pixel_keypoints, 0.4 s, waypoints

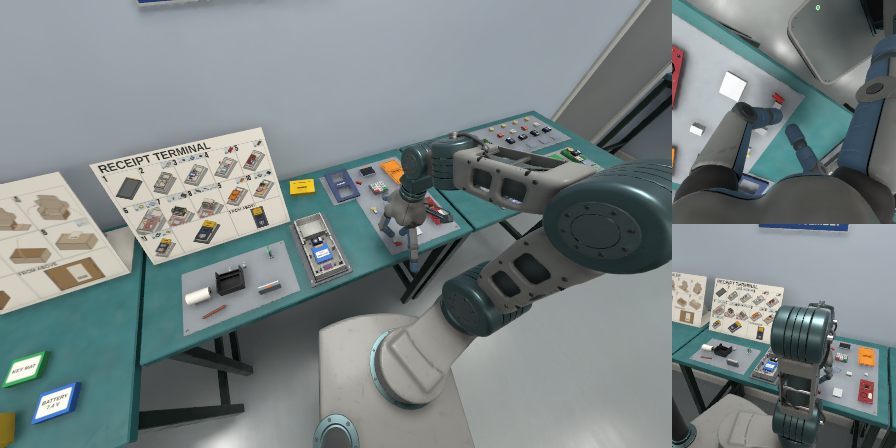R 179 23 686, 0 59 81, -98 14 -10, 13, tips 0 -16 158, 124 0 138, 0 16 158, -124 0 138. Base. Camera 636, 0 -59 -81

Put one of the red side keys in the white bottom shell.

R574475531570511528558516524t500500500i500500500m500500500r500500500 B500500500
